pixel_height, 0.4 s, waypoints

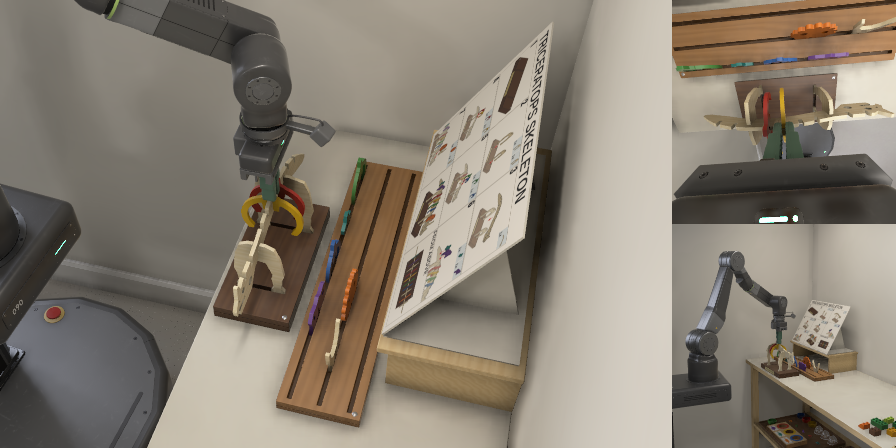R -97 897 833, 0 100 0, -24 0 -97, 5. Camera 1072, 0 76 65, 100 0 0

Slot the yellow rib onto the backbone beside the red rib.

R270189175500501501511
